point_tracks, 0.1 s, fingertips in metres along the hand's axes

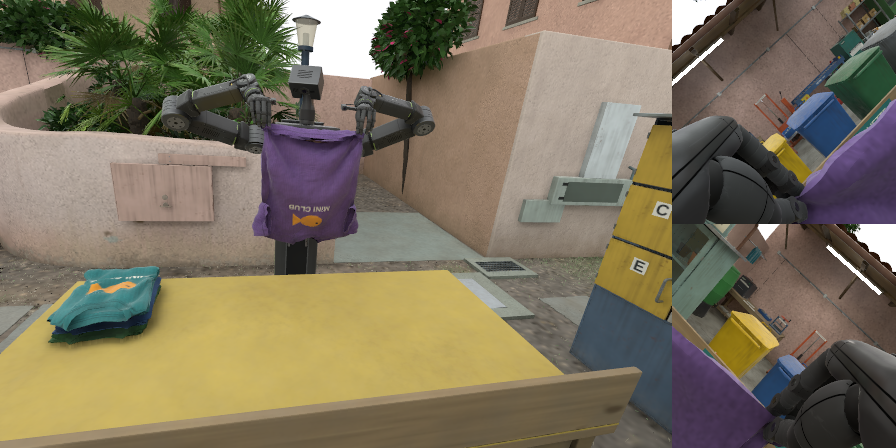R -217 -310 1018, 15 98 -10, 44 -16 -88, 0, tips 12 33 104, 19 43 106, 2 41 105, -11 38 102, -23 40 92. L 79 -310 1088, -10 98 -16, 0 16 99, 0, tips 13 -30 105, 19 -42 105, 7 -42 106, -11 -38 102, -23 -40 92. Base. Camera 1329, 7 -94 -32
0: (260.8, 87.6, 1.030)
1: (264.7, 125.1, 1.027)
2: (266.3, 122.4, 1.009)
3 thumb: (0.012, 0.033, 0.104)
4 index: (0.019, 0.043, 0.106)
5 middle: (0.002, 0.041, 0.105)
6 ring: (-0.011, 0.038, 0.102)
7 little: (-0.023, 0.040, 0.092)
10: (361.7, 97.1, 1.108)
11: (358.6, 131.5, 1.098)
12: (359.0, 128.9, 1.079)
13 thumb: (0.013, -0.030, 0.105)
14 index: (0.019, -0.042, 0.105)
15 middle: (0.007, -0.042, 0.106)
16 ring: (-0.011, -0.038, 0.102)
17 little: (-0.023, -0.040, 0.092)
base: (0.000, 0.000, 0.000)

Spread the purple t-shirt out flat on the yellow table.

0: (259.3, 87.1, 1.035)
1: (263.3, 124.4, 1.031)
2: (264.9, 121.6, 1.013)
3 thumb: (0.018, 0.068, 0.083)
4 index: (0.015, 0.021, 0.094)
5 middle: (0.004, 0.032, 0.100)
10: (359.9, 96.3, 1.112)
11: (356.9, 130.5, 1.102)
12: (357.3, 127.9, 1.083)
13 thumb: (0.017, -0.062, 0.089)
14 index: (0.015, -0.023, 0.097)
15 middle: (0.004, -0.033, 0.101)
16 ring: (-0.011, -0.039, 0.102)
17 little: (-0.023, -0.039, 0.092)
base: (-0.001, 0.000, -0.001)
